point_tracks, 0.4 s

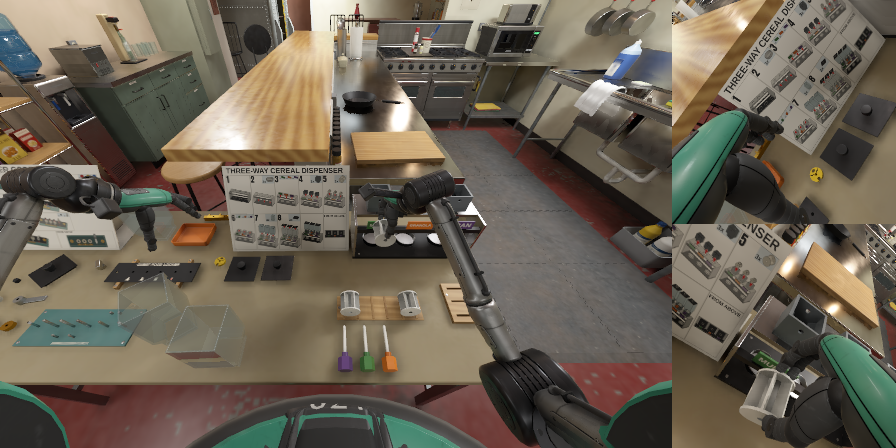R 133 3 595, -6 71 71, 0 -71 71, 48, tips 15 15 124, 24 77 125, 7 78 125, -10 42 56, -22 42 51. L -386 12 537, -1 69 72, -43 65 -63, 96, tips 15 12 123, 21 -106 124, 4 -106 125, -13 -107 122, -28 -104 102. Base. Head 0 45. Camera 1458, 0 -70 -71
0: (396.2, 187.2, 0.511)
1: (387.1, 233.6, 0.572)
2: (383.1, 215.5, 0.619)
3: (0.015, 0.015, 0.124)
4: (0.024, 0.077, 0.125)
5: (0.007, 0.078, 0.125)
6: (-0.010, 0.042, 0.056)
7: (-0.022, 0.042, 0.051)
10: (143.5, 187.6, 0.450)
11: (151.0, 245.2, 0.500)
12: (194.0, 213.0, 0.573)
13: (0.015, 0.012, 0.123)
14: (0.021, -0.106, 0.124)
15: (0.004, -0.106, 0.125)
16: (-0.013, -0.107, 0.122)
17: (-0.028, -0.104, 0.102)
base: (0.000, 0.000, 0.000)
head: (-0.001, 0.784)

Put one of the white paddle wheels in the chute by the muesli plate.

0: (395.2, 142.3, 0.512)
1: (387.1, 191.4, 0.579)
2: (384.0, 179.6, 0.616)
3: (0.016, 0.027, 0.122)
4: (0.023, 0.071, 0.124)
5: (0.006, 0.072, 0.124)
6: (-0.010, 0.041, 0.057)
10: (143.6, 187.6, 0.450)
11: (151.0, 245.2, 0.501)
12: (194.0, 213.1, 0.573)
head: (-0.002, 0.783)
